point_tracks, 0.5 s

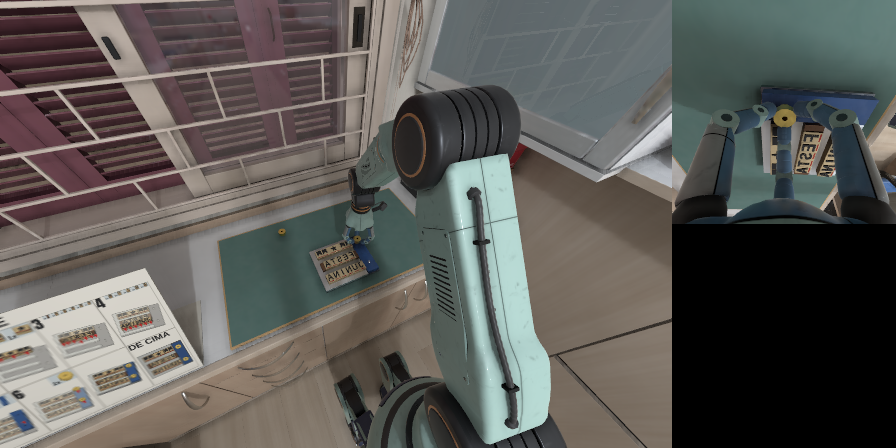R 75 49 789, 0 66 75, -3 75 -66, 24, tips 0 -19 147, 18 11 146, -17 10 146. Base. Camera 685, 0 -66 -75
0: (359.0, 213.4, 0.699)
1: (356.0, 232.1, 0.804)
2: (356.4, 241.9, 0.775)
3: (0.000, -0.019, 0.147)
4: (0.018, 0.011, 0.146)
5: (-0.017, 0.010, 0.146)
base: (0.000, 0.000, 0.000)

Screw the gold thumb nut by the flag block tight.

0: (359.1, 213.4, 0.699)
1: (358.8, 234.8, 0.795)
2: (353.6, 239.0, 0.783)
3: (0.000, -0.013, 0.143)
4: (0.009, 0.006, 0.143)
5: (-0.010, 0.005, 0.143)
